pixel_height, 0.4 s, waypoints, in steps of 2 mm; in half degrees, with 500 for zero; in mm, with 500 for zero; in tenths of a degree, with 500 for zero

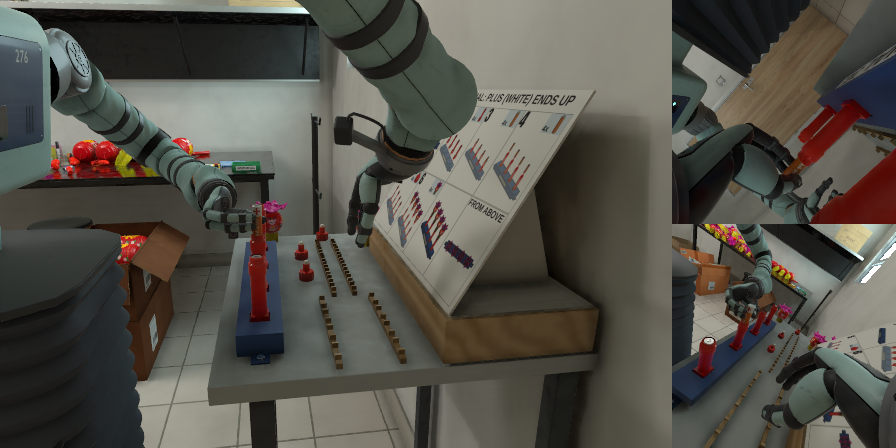R 29 175 570, -23 97 -3, -11 0 99, 30, tips 13 18 105, 18 60 105, 4 61 105. L -123 190 674, 88 1 -47, 47 2 88, 11, tips 13 -26 104, 18 -49 105, 3 -50 105. Base. Camera 1107, 0 28 96, 100 0 0

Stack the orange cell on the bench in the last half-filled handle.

R358231466500500500499t500499500i500499500m500500500 L253222458500500500489t499495499i500503499m500502499 B500500500
